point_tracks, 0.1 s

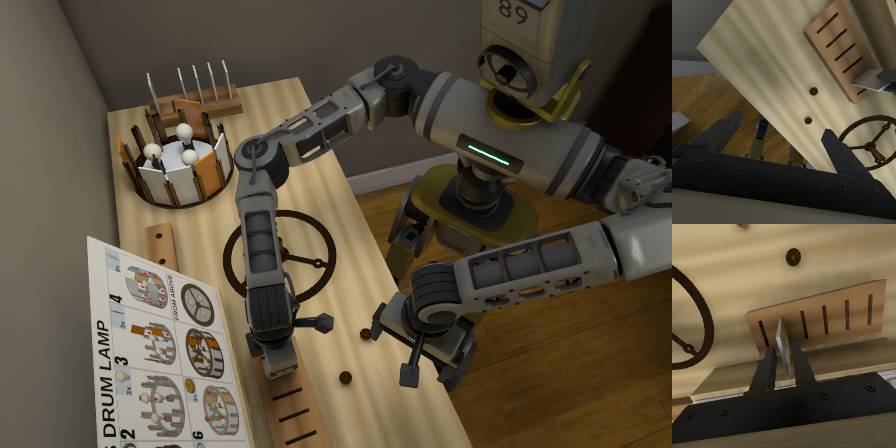R -106 245 855, -4 58 81, 35 77 -53, 22. L 118 207 746, -4 58 81, -83 -47 30, 110. Base. Camera 969, 4 -58 -81
0: (272.5, 330.7, 0.758)
1: (274.0, 346.1, 0.866)
2: (280.4, 367.0, 0.844)
10: (422.7, 321.5, 0.648)
11: (373.8, 330.3, 0.765)
12: (445.2, 375.0, 0.727)
base: (0.000, 0.000, 0.000)

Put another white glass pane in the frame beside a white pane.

0: (272.7, 331.8, 0.762)
1: (274.2, 347.1, 0.871)
2: (280.6, 367.9, 0.848)
